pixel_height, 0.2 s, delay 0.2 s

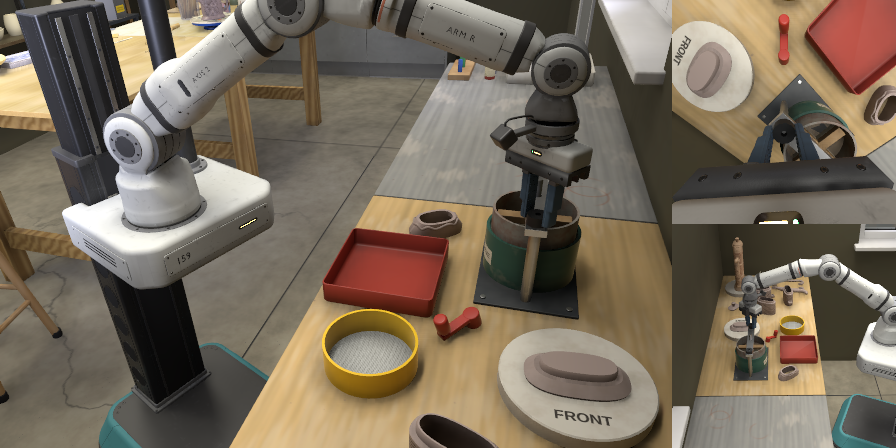R 283 423 714, 0 100 0, -53 0 85, 30. Base. Camera 594, -3 51 86, 100 6 0

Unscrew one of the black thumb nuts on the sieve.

R538213171500387500493
